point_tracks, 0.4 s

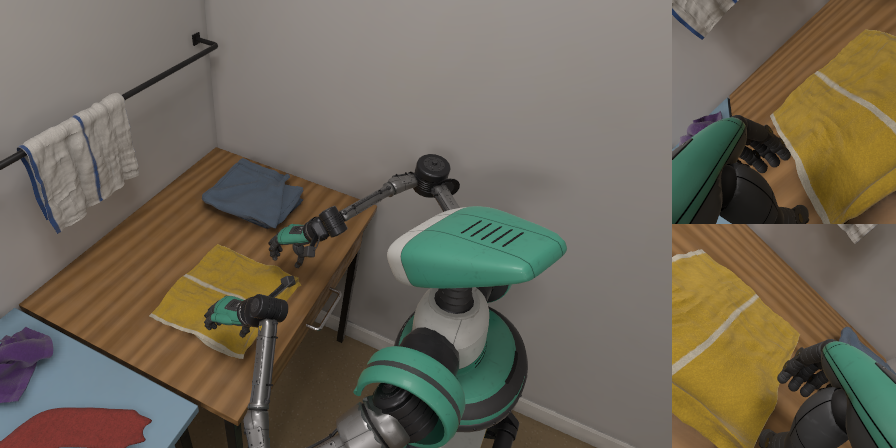R -139 101 1359, -16 69 70, -92 -36 15, 51, tips 15 14 124, 21 80 125, 4 79 125, -12 80 122, -28 82 109. L -256 251 1185, -19 68 71, 83 49 -25, 50, tips 15 -14 125, 21 -79 126, 4 -79 125, -13 -80 121, -28 -82 109. Base. Camera 1952, 9 -73 -67
0: (289.6, 229.7, 1.274)
1: (297.0, 263.4, 1.353)
2: (274.5, 254.1, 1.364)
3: (0.015, 0.014, 0.124)
4: (0.021, 0.080, 0.125)
5: (0.004, 0.079, 0.125)
6: (-0.012, 0.080, 0.122)
7: (-0.028, 0.082, 0.109)
10: (232.9, 296.8, 1.100)
11: (242.3, 332.4, 1.176)
12: (220.2, 317.0, 1.194)
13: (0.015, -0.014, 0.125)
14: (0.021, -0.079, 0.126)
15: (0.004, -0.079, 0.125)
16: (-0.013, -0.080, 0.121)
17: (-0.028, -0.082, 0.109)
base: (0.000, 0.000, 0.000)

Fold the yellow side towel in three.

0: (270.9, 226.8, 1.303)
1: (282.7, 261.0, 1.377)
2: (258.3, 252.1, 1.393)
3: (0.015, 0.010, 0.124)
4: (0.021, 0.084, 0.125)
5: (0.004, 0.083, 0.125)
6: (-0.012, 0.084, 0.122)
7: (-0.028, 0.086, 0.109)
10: (213.3, 289.1, 1.129)
11: (228.0, 326.4, 1.200)
12: (204.1, 311.6, 1.223)
13: (0.015, -0.010, 0.125)
14: (0.021, -0.083, 0.126)
15: (0.004, -0.083, 0.125)
16: (-0.013, -0.084, 0.121)
17: (-0.028, -0.086, 0.109)
